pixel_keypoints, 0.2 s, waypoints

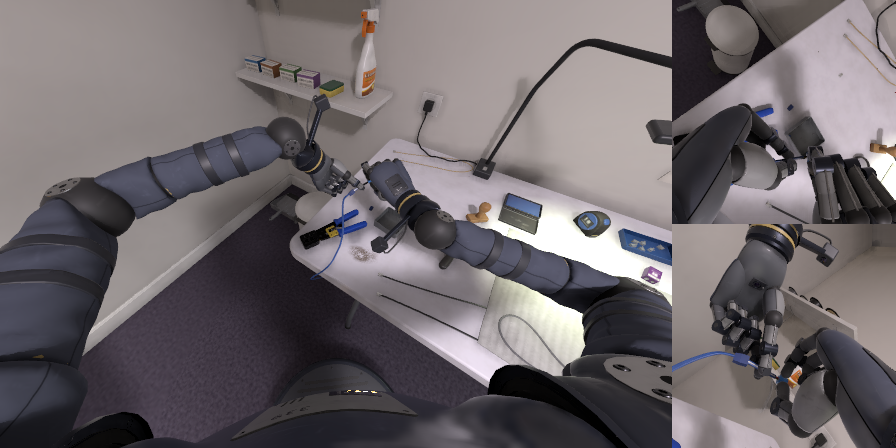R 86 -113 569, -16 -24 96, -49 -82 -28, 0, tips 18 35 106, 19 56 107, 6 44 64, -10 42 57, -22 41 52. L 56 -95 563, 85 45 27, 24 13 -96, 0, tips 16 -40 124, 17 -52 126, 6 -45 63, -10 -43 56, -22 -42 51. Base. Head -6 52. Camera 1319, 0 -62 -78

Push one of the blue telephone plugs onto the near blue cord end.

R550437501535440503530426499t500503498i500496498m500500500r500500500l500500500 L480406502523442500520442501t502490497i501510496m500500500r501500501l501501501 B500500500 E503500
